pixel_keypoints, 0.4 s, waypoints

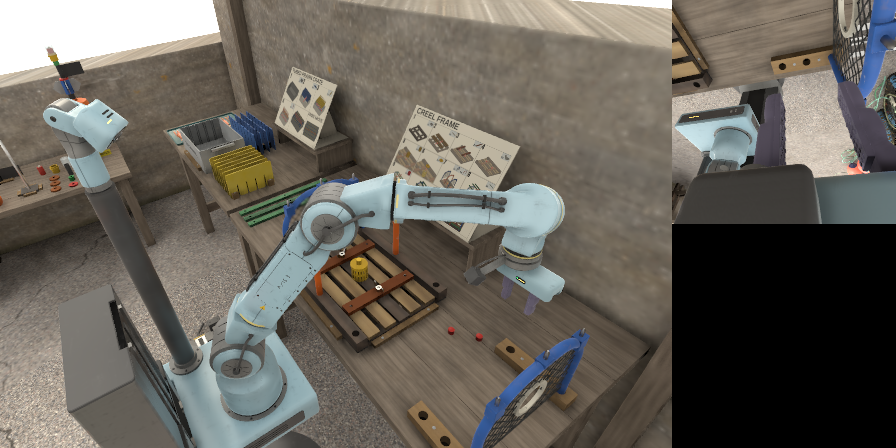R 328 132 759, 7 79 60, 55 47 -69, 38. Base. Camera 950, -8 -80 -60

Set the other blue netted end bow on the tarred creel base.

R727585429694641438724673434
